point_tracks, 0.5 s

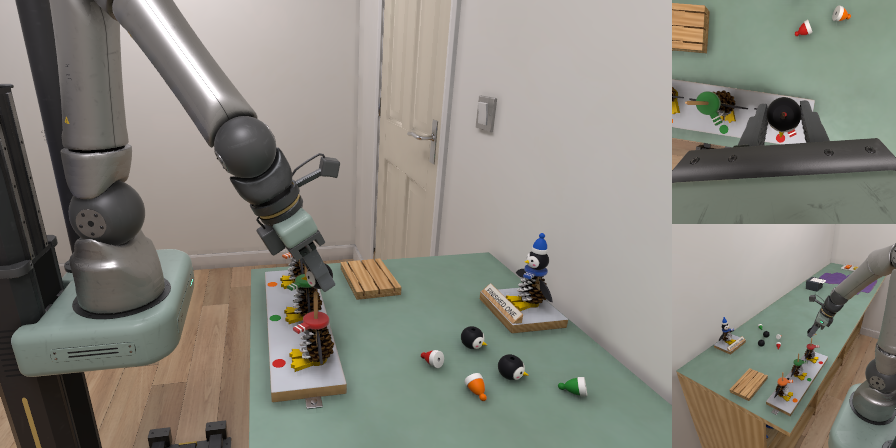R -24 77 676, 41 78 47, 39 32 -86, 38. Base. Camera 485, 0 -94 -35
0: (282.2, 210.7, 0.619)
1: (312.5, 266.1, 0.701)
2: (326.1, 282.2, 0.651)
base: (0.000, 0.000, 0.000)

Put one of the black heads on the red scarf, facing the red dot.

0: (278.5, 214.4, 0.624)
1: (309.1, 269.7, 0.704)
2: (321.2, 284.5, 0.659)
